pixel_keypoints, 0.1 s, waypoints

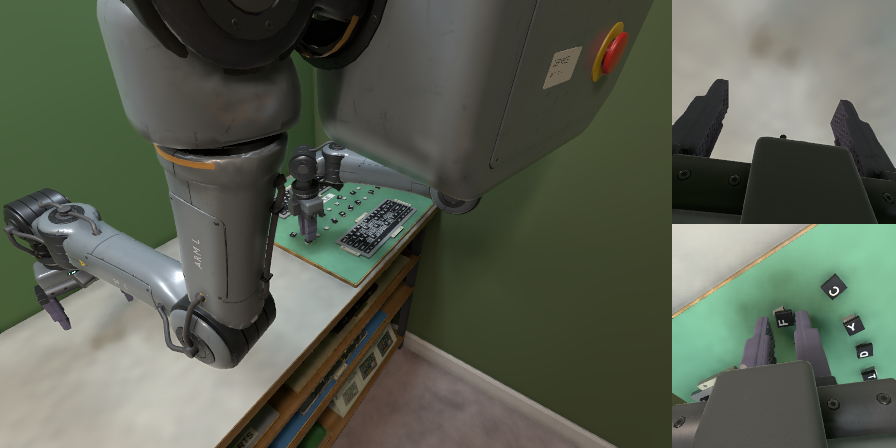R -76 24 922, 0 81 58, -56 -48 68, 22. L -454 156 642, 0 81 58, 76 -38 53, 94. Base. Camera 606, 0 -81 -58

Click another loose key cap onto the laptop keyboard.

R469462508475524508468512508 L233550500 B500500500
